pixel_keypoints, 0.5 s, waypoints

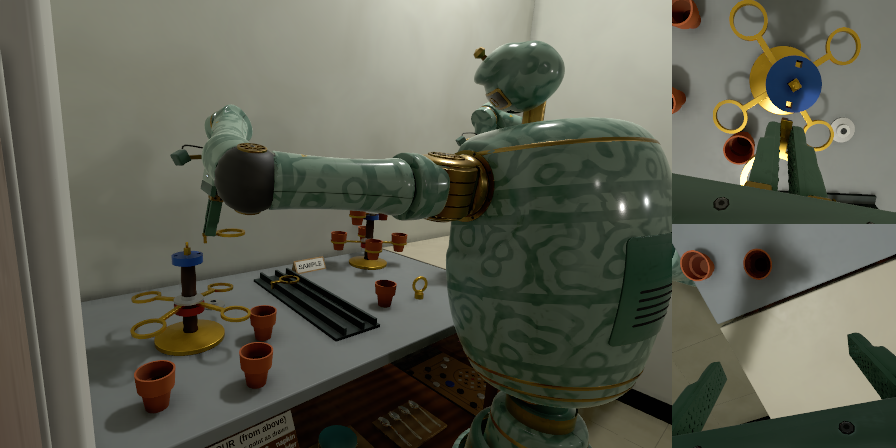R 462 -129 1199, -4 98 20, -49 -20 85, 110. L -260 11 763, -22 97 11, -48 -21 85, 9. Base. Camera 408, 4 -98 -20

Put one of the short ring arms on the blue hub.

R645383500 L379426498367510492368514502 B500500500
